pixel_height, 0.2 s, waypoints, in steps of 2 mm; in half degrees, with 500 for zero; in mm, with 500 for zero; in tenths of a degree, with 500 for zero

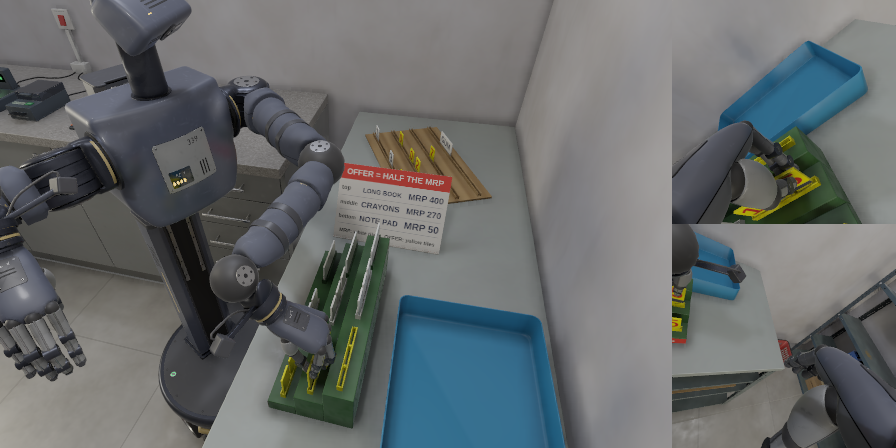R -393 487 332, 0 100 0, 61 0 -79, 96, tips 15 -12 123, 21 106 124, 4 106 125, -13 107 122, -28 104 102. L -53 655 371, 6 100 -2, -97 6 22, 0, tips 15 -39 124, 25 -53 126, 6 -54 125, -10 -43 56, -22 -41 51. Base. Camera 1641, -1 66 76, 100 1 0

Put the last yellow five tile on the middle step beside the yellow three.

R064331577t500500500 L311366492497497499500t502487495i498507498m500506497r500501500l501501501 B500500500
